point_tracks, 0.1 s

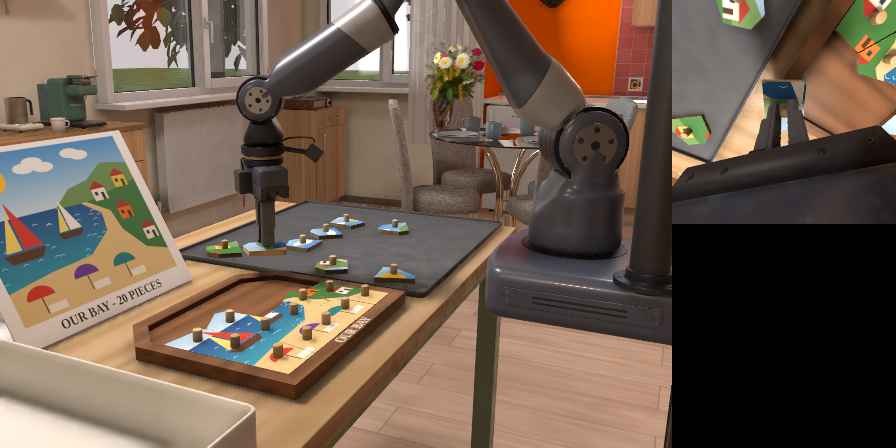R -115 20 1125, 1 97 25, 40 22 -89, 11. Base. Camera 376, 0 -97 -24
0: (262.3, 163.1, 1.095)
1: (262.1, 233.2, 1.139)
2: (267.9, 237.8, 1.111)
base: (0.000, 0.000, 0.000)

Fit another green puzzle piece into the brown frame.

0: (255.9, 170.0, 1.034)
1: (258.4, 244.8, 1.072)
2: (259.6, 248.2, 1.053)
